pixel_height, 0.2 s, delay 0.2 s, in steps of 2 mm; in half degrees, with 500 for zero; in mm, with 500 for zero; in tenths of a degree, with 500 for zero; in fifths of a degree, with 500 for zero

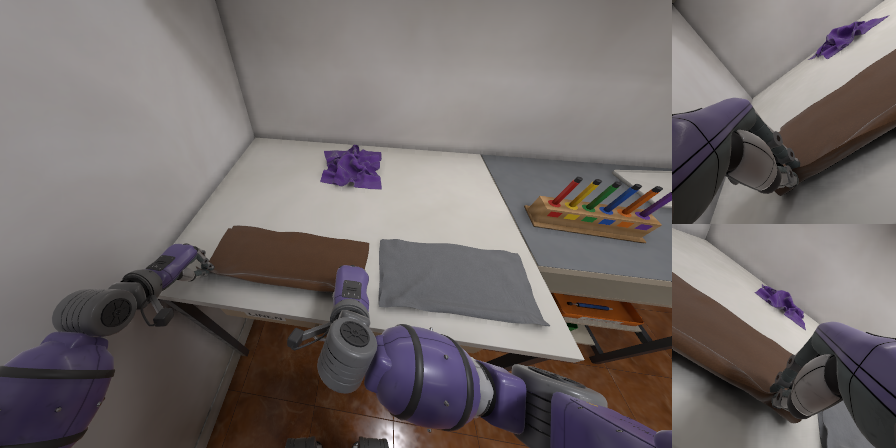R 24 496 234, 5 94 33, 14 -34 93, 0, tips 15 41 124, 22 51 126, 4 50 125, -13 47 122. L -327 495 287, 5 94 34, -14 34 -93, 0, tips 15 -38 125, 25 -51 126, 6 -50 126, -10 -43 56. Base. Head 0 49. Camera 1328, 0 75 66, 100 0 0

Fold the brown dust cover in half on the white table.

R345290414500500499500t508543472i495471484m501486492r500500500 L203271414500500500500t507451469i491524487m497522485r500500500
